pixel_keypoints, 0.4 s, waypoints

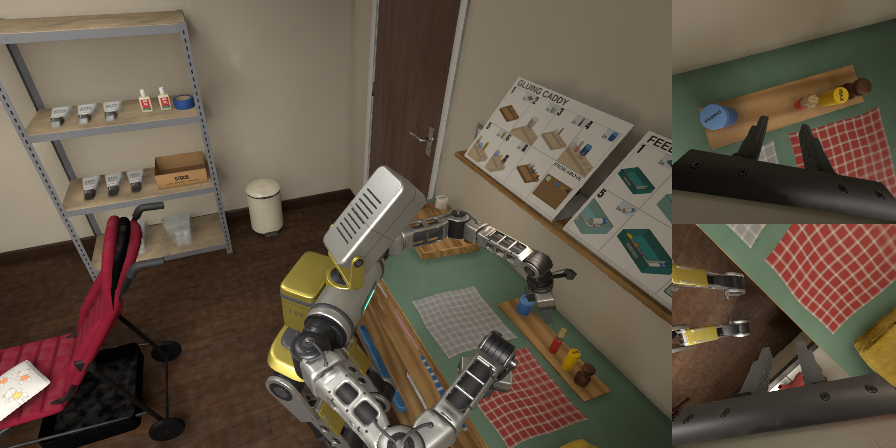R 347 416 983, 3 70 71, 97 14 -18, 34. L 651 276 1222, 39 77 51, -17 60 -78, 43. Base. Camera 1093, 0 -80 -60

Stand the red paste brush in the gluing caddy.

R649715499626744499648751499 L711602476718656474713632475 B500500500
